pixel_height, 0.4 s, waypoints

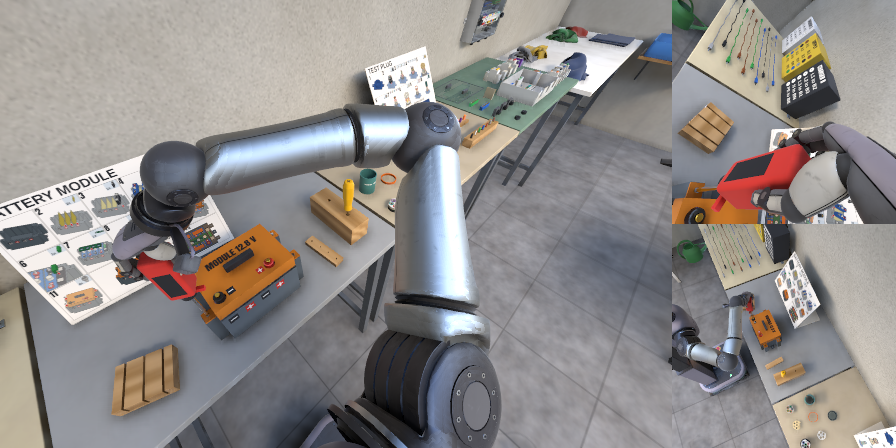R -270 354 221, -4 99 11, -98 -2 -18, 36, tips 15 14 104, 21 61 105, 3 63 106, -12 62 103. Base. Head -48 49. Camera 645, 0 75 66, 100 0 0

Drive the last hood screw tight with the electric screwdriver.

R161268291500499500485t509543481i496480494m500486496r500493498 B500500500 E501500
